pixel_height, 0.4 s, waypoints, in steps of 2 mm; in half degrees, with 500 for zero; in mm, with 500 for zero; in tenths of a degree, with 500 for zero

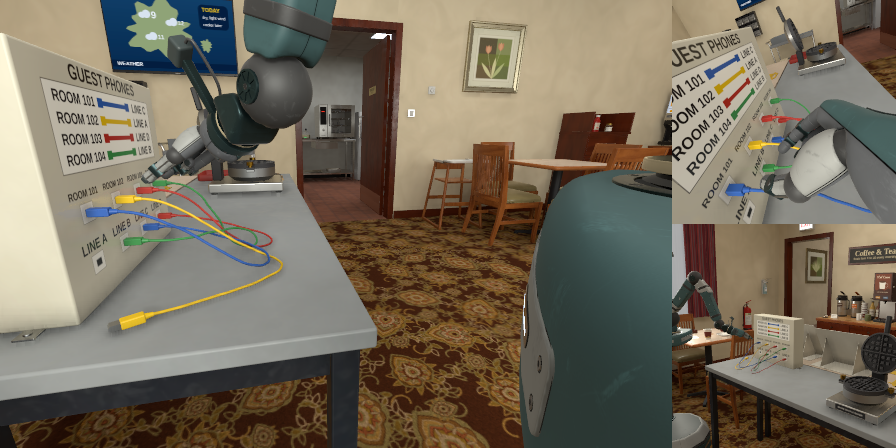R -252 57 453, -85 52 -6, -5 4 100, 20, tips 15 22 124, 15 71 125, 6 44 74. Base. Camera 1023, 0 28 96, 100 0 0

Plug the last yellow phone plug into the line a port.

R180210463502495500501t500499500i500501500m500500500 B500500500
